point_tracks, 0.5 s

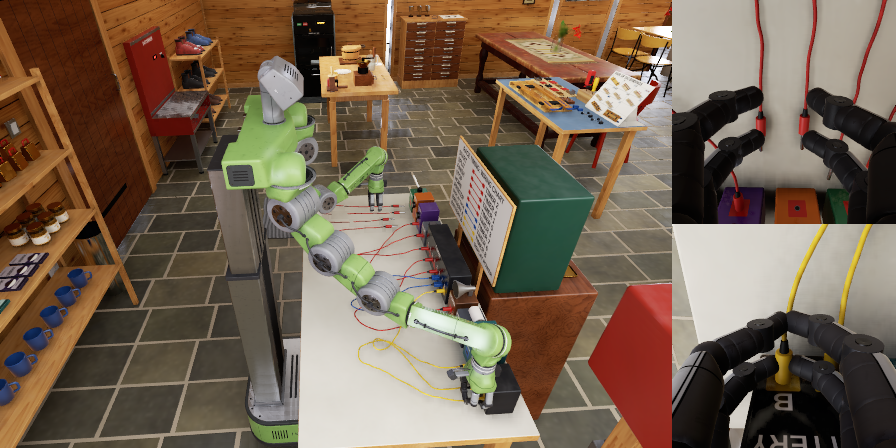R 386 492 1145, 2 82 57, -11 -57 82, 0, tips 18 -2 147, 18 7 147, -18 10 145, -18 -12 145. L 179 -81 1873, 2 82 58, -5 -57 82, 30, tips 18 23 147, 18 -23 147, -18 -23 147, -18 23 147. Base. Camera 1918, -3 -82 -57
0: (479.6, 371.7, 1.076)
1: (473.2, 401.0, 1.136)
2: (470.5, 394.5, 1.153)
3: (0.018, -0.002, 0.147)
4: (0.018, 0.007, 0.147)
5: (-0.018, 0.010, 0.145)
6: (-0.018, -0.012, 0.145)
10: (374.8, 182.6, 1.804)
11: (373.2, 202.5, 1.893)
12: (374.6, 208.3, 1.852)
13: (0.018, 0.023, 0.147)
14: (0.018, -0.023, 0.147)
15: (-0.018, -0.023, 0.147)
16: (-0.018, 0.023, 0.147)
base: (0.000, 0.000, 0.000)

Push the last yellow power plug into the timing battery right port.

0: (479.6, 371.7, 1.076)
1: (475.3, 405.8, 1.124)
2: (468.7, 389.9, 1.164)
3: (0.018, -0.022, 0.146)
4: (0.018, 0.024, 0.147)
5: (-0.018, 0.023, 0.147)
6: (-0.018, -0.022, 0.148)
10: (374.8, 182.6, 1.804)
11: (373.2, 202.5, 1.894)
12: (374.6, 208.4, 1.853)
base: (0.000, 0.000, -0.001)
